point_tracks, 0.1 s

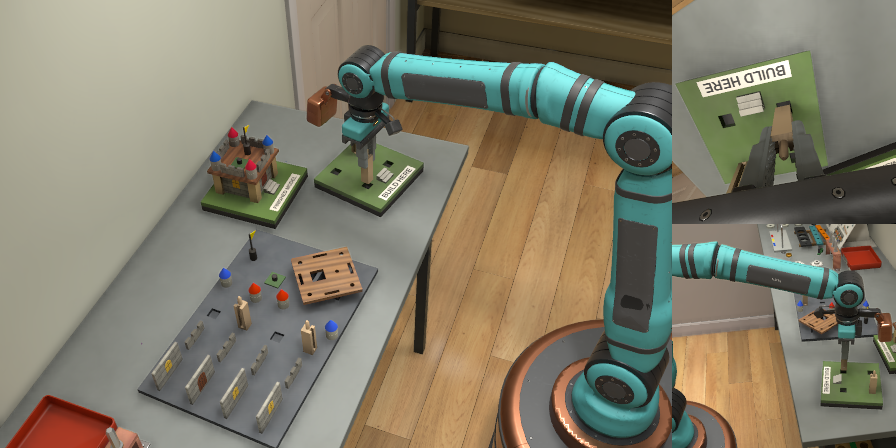R 66 -141 1697, 5 70 71, -58 60 -55, 18. Camera 1214, -4 -70 -71
0: (364.5, 113.6, 1.611)
1: (370.4, 153.1, 1.707)
2: (360.6, 162.9, 1.686)

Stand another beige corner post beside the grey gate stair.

0: (364.5, 115.2, 1.615)
1: (368.1, 156.8, 1.705)
2: (363.0, 162.0, 1.694)
